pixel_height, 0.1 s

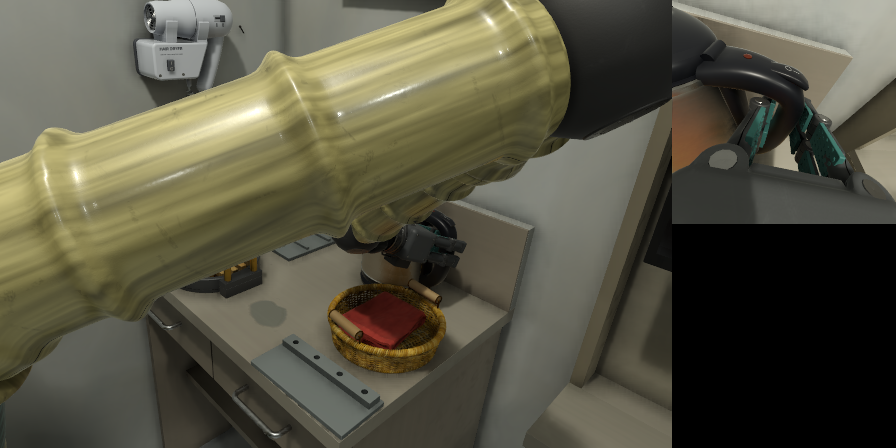R 226 401 792, 77 40 50, 54 1 -84, 26. Base. Camera 528, 2 42 91, 100 -5 0

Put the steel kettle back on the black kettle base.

R445247128502500502474 B500500500
